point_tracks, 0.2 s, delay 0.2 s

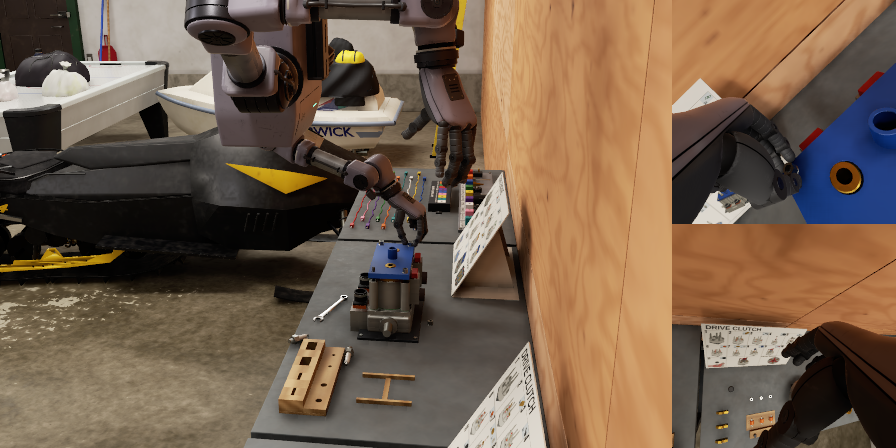R 152 -108 1198, -33 75 58, 62 63 -47, 96, tips 15 -12 123, 26 105 124, 5 106 125, -16 106 122, -40 102 103. L 208 47 2139, 3 94 33, -94 -9 33, 11, tips 17 -33 124, 22 -62 125, 5 -56 125, -11 -41 66, -27 -38 60. Base. Camera 1753, -2 -94 -33
0: (465.2, 88.7, 1.128)
1: (407.8, 132.3, 1.225)
2: (458.0, 176.2, 1.171)
3: (0.015, -0.012, 0.123)
4: (0.026, 0.105, 0.124)
5: (0.005, 0.106, 0.125)
6: (-0.016, 0.106, 0.122)
7: (-0.040, 0.102, 0.103)
10: (409.8, 198.9, 2.099)
11: (404.1, 239.3, 2.144)
12: (415.0, 240.4, 2.134)
13: (0.017, -0.033, 0.124)
14: (0.022, -0.062, 0.125)
15: (0.005, -0.056, 0.125)
16: (-0.011, -0.041, 0.066)
17: (-0.027, -0.038, 0.060)
base: (0.000, 0.000, 0.000)

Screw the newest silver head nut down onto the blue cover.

0: (465.1, 88.8, 1.128)
1: (407.7, 132.4, 1.225)
2: (457.8, 176.3, 1.171)
10: (409.6, 197.4, 2.098)
11: (403.4, 237.8, 2.143)
12: (415.3, 239.0, 2.132)
13: (0.015, -0.032, 0.125)
14: (0.022, -0.060, 0.125)
15: (0.005, -0.055, 0.125)
16: (-0.011, -0.041, 0.065)
17: (-0.027, -0.038, 0.059)
